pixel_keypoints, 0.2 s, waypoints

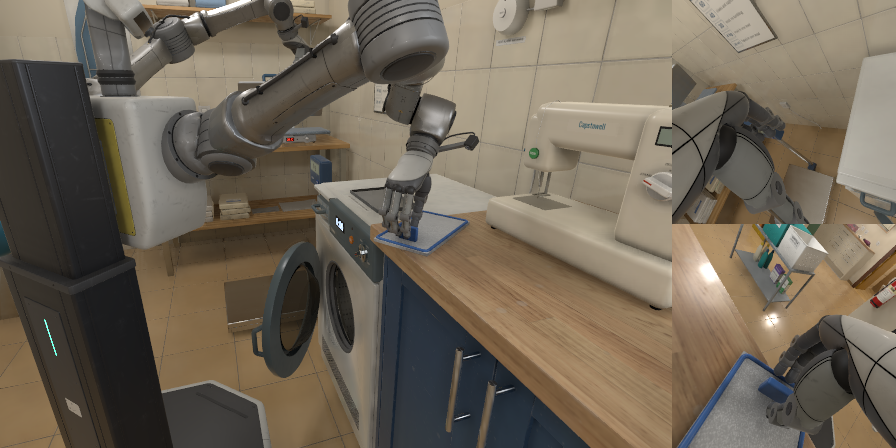R 146 6 735, 0 94 35, -62 27 -73, 32, tips 15 26 134, 25 74 135, 6 74 135, -11 75 131. L -105 -481 1244, 0 94 35, -45 31 -84, 104, tips 9 10 133, 25 -112 135, 6 -113 135, -11 -113 131. Camera 1211, 0 -94 -35

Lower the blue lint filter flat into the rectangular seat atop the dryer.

R575419503575504497566511510t501507499i500496500m500498500r500499500 L467228500458287500477287500
